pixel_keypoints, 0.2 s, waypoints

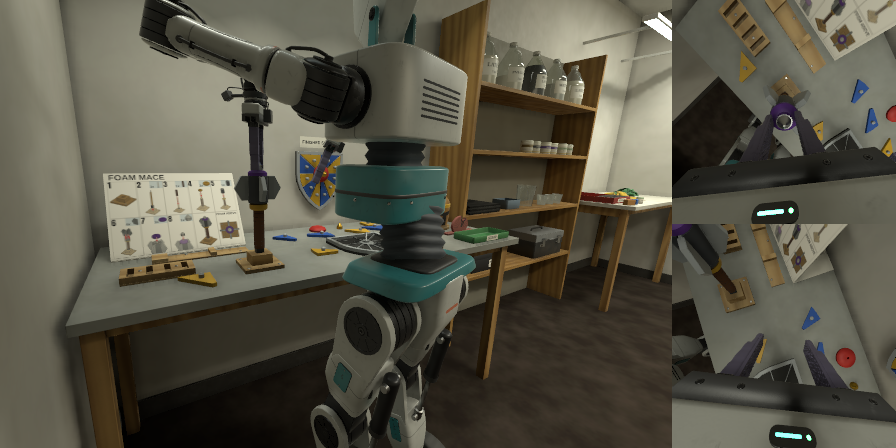R -73 -164 1140, -41 90 16, -8 -21 97, 75. L -232 -171 915, -3 98 20, -2 -20 98, 40. Base. Camera 1100, 3 -98 -21

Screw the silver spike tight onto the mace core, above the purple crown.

R493386500 L420349500421412479420413522 B500500500
